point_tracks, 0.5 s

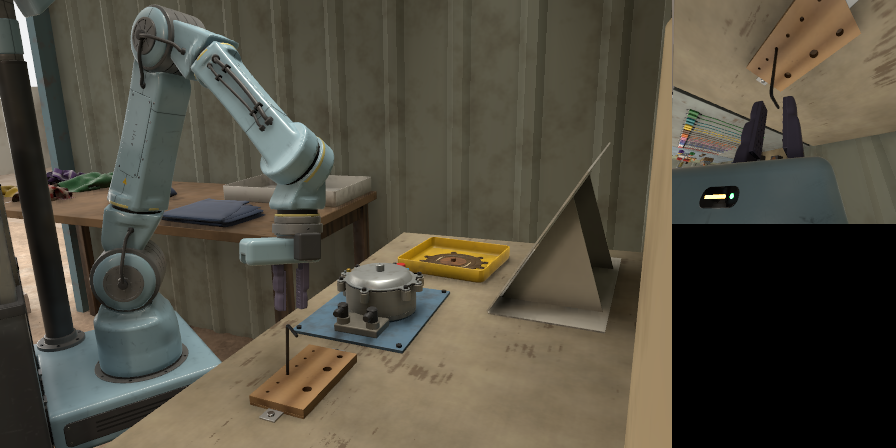R -53 105 745, 0 100 4, 89 -2 46, 20. Base. Camera 405, -4 -97 -24
0: (296.5, 212.1, 0.740)
1: (283.5, 300.0, 0.736)
2: (310.0, 297.6, 0.754)
base: (0.000, 0.000, 0.000)

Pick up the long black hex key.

0: (292.3, 220.5, 0.708)
1: (283.5, 309.1, 0.726)
2: (302.3, 299.4, 0.757)
